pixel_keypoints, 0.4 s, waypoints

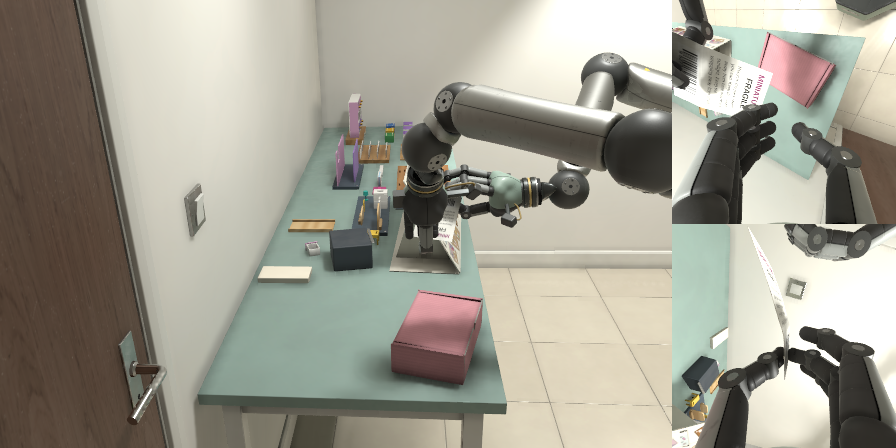R 221 -50 1256, -97 7 21, -20 -73 -66, 0, tips 0 -3 142, 23 26 146, 0 11 141, -23 26 146. L 160 27 1147, 8 62 78, 1 78 -63, 17, tips 0 18 145, 23 -16 147, 0 -17 147, -23 -17 147. Base. Camera 814, -5 -92 -40

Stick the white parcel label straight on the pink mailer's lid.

R669459502t500504498i500501500m500494497r500501500 L587461502586536503584515500t500500500i500500500m500500500r500500500 B500500500
